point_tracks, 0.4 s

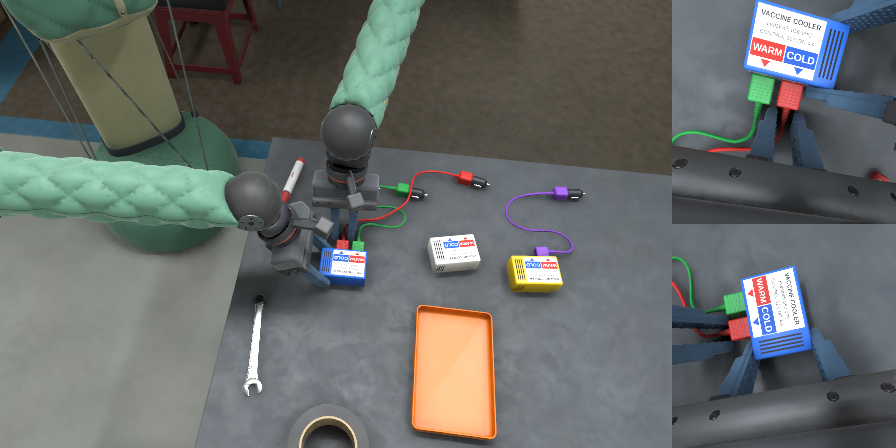R -21 72 913, 49 50 71, -10 84 -53, 55. L 14 17 951, -3 78 63, -100 -8 5, 17. Camera 831, 0 -53 -85
0: (284.8, 230.2, 0.828)
1: (325.2, 245.6, 0.933)
2: (320.6, 282.9, 0.893)
10: (345.2, 178.0, 0.876)
11: (332.3, 231.6, 0.952)
12: (352.5, 233.1, 0.950)

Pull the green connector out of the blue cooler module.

0: (284.8, 230.0, 0.828)
1: (325.0, 247.9, 0.930)
2: (321.0, 280.2, 0.896)
10: (345.5, 173.6, 0.870)
11: (332.6, 227.8, 0.946)
12: (352.9, 229.4, 0.944)
